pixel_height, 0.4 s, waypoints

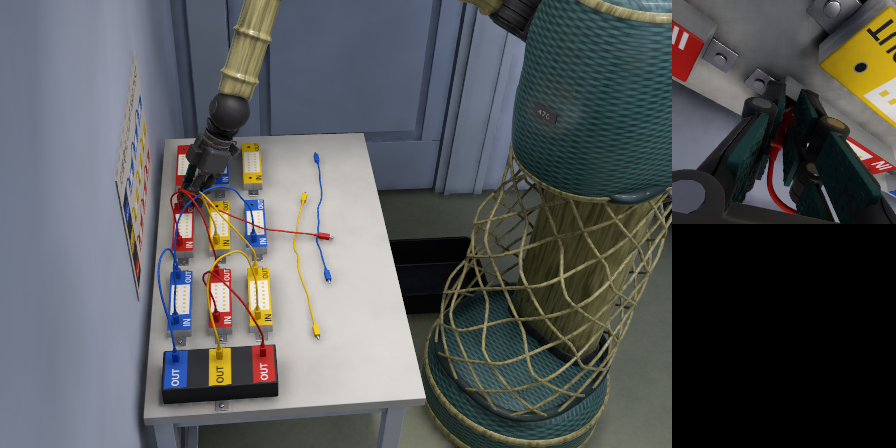R -278 1172 1348, -40 89 -22, 49 0 -87, 11. Camera 1219, 3 68 74, 100 -4 0

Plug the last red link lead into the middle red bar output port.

R190196045500500500515
